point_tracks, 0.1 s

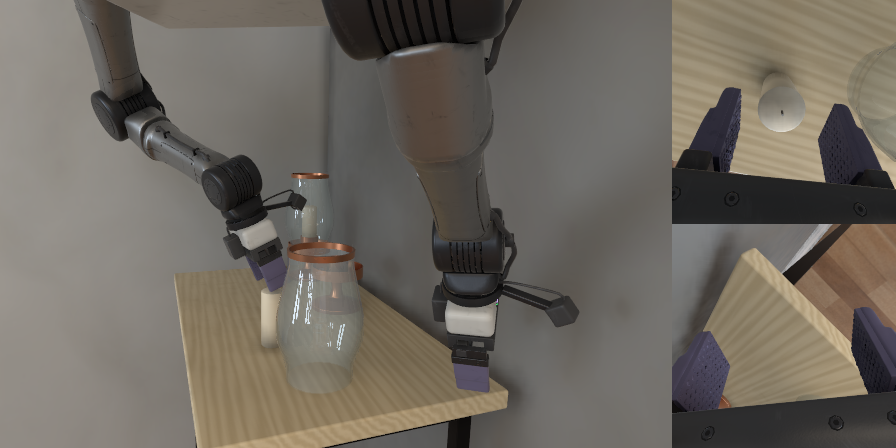R 184 163 620, 20 84 50, -33 54 -77, 94. L -113 88 820, 31 89 32, 46 16 -88, 60. Base. Camera 351, 2 -99 -16
0: (470.6, 276.2, 0.560)
1: (480.2, 317.8, 0.664)
2: (471.2, 383.3, 0.576)
10: (243.5, 211.3, 0.781)
11: (277.8, 280.1, 0.784)
12: (262.1, 268.3, 0.855)
base: (0.000, 0.000, 0.000)

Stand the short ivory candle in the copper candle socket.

0: (470.7, 276.1, 0.560)
1: (480.3, 317.8, 0.664)
2: (471.2, 383.3, 0.576)
10: (246.7, 229.1, 0.787)
11: (280.7, 297.3, 0.791)
12: (264.9, 284.2, 0.862)
